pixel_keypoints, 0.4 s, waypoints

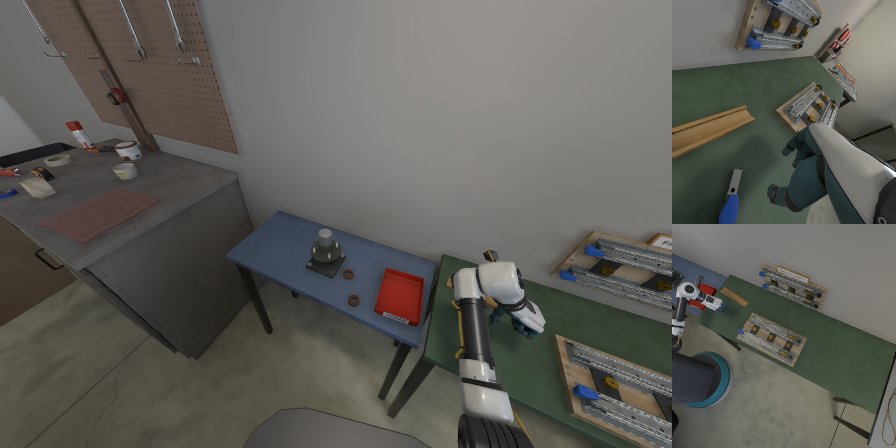R 471 276 617, 0 77 64, 98 13 -16, 30, tips 15 16 124, 14 78 126, 7 43 74, -10 40 66, -21 39 59. Base. Camera 698, 0 -77 -64

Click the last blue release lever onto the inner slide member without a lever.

R694613497658645499681651497t500500500i500500500m500500500r500500499l500500499 B497517554
